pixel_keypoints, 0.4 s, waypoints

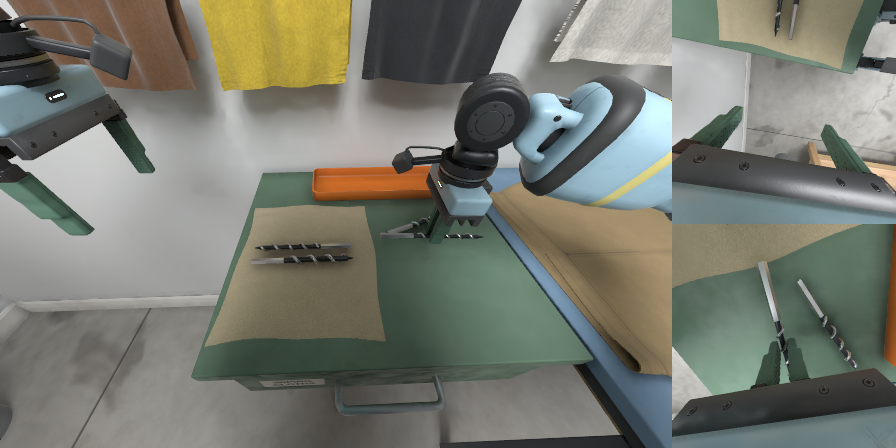R 181 16 410, 1 71 71, 3 -71 71, 12. L -278 -42 281, 0 70 72, 0 72 -70, 110. Base. Head 0 45. Camera 1154, 0 -71 -71

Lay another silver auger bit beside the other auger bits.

R524410519520503524519491504 L180283500 E500499
